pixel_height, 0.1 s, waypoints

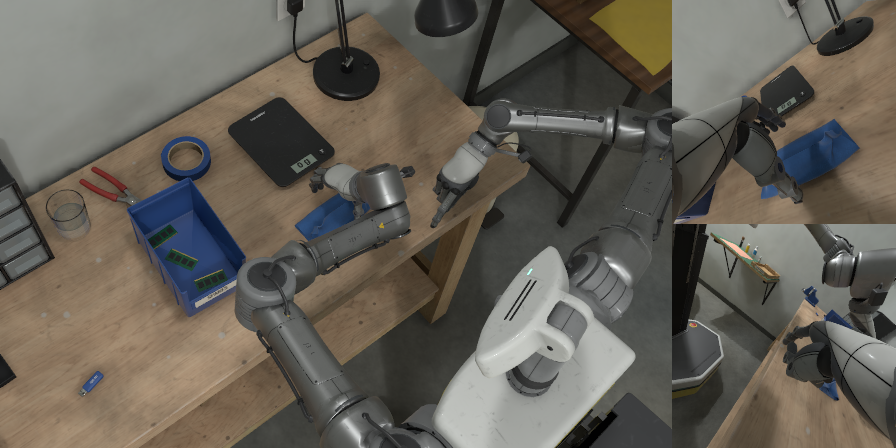R 333 1534 971, -15 98 -14, -70 -21 -68, 0, tips 27 86 102, 31 118 131, 5 43 71, -10 41 64. L 95 1522 973, -2 100 2, 69 3 -72, 99, tips 9 7 134, 25 -108 136, 7 -110 135, -11 -111 131. Base. Camera 1586, 5 86 51, 100 -5 0

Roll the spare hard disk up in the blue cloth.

R447205052500500499500t500500500i500500500m500500498r500500500 L341200055500500500494t501496500i500503500m500503500r500502500 B500500500
